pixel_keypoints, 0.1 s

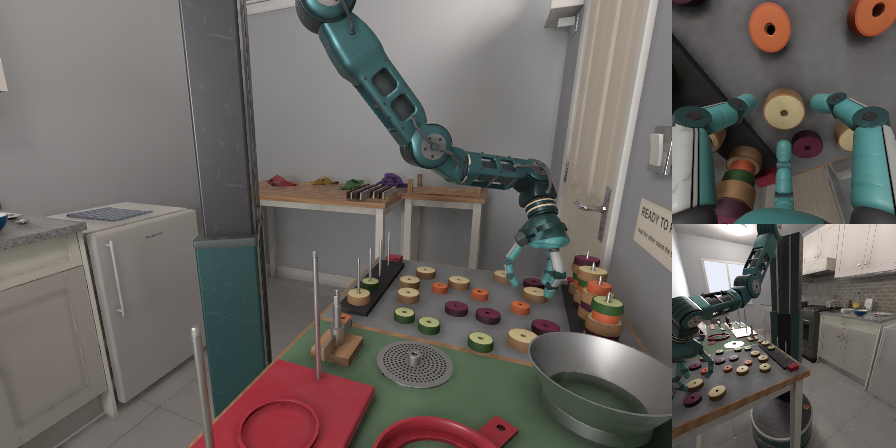R 450 134 800, 2 97 24, -8 -24 97, 64, tips 0 -41 153, 35 20 153, -35 20 152. Base. Camera 1231, -2 -97 -25

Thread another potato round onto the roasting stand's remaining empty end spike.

R705512501709600506688579497t500503500i498498500m502499500 B500500500
